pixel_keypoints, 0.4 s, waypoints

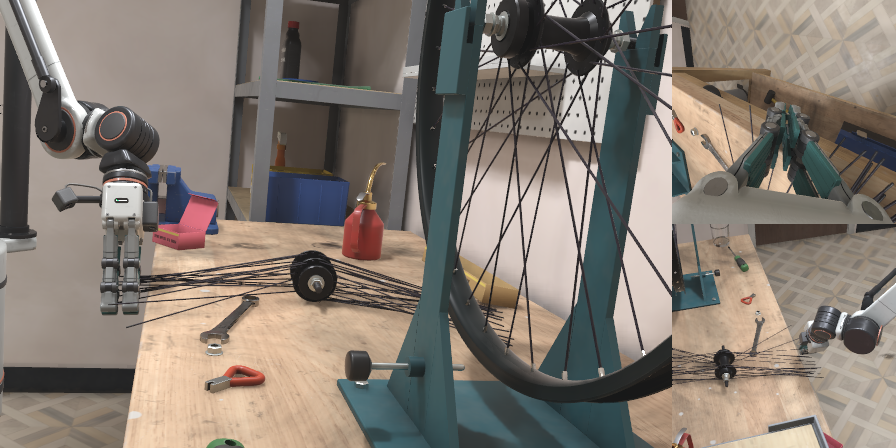R -295 104 972, 7 93 -37, -19 37 91, 5. Camera 275, 10 -98 -15

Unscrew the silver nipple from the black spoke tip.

R290493507284604493287618506
